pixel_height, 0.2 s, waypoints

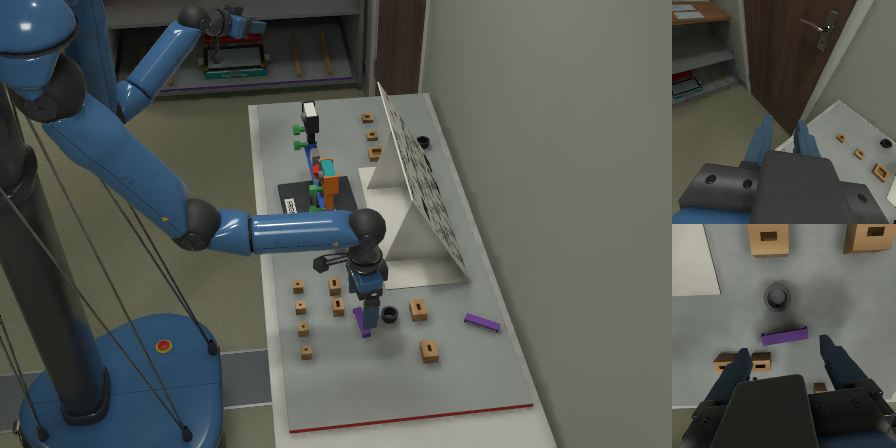R 61 1274 1076, 0 100 0, 27 0 -96, 90. L -204 1063 1838, 57 45 69, 77 0 -63, 30. Base. Camera 1348, 0 70 72, 100 0 0

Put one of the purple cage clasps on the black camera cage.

R362311053 L254024285499500500500 B500499500
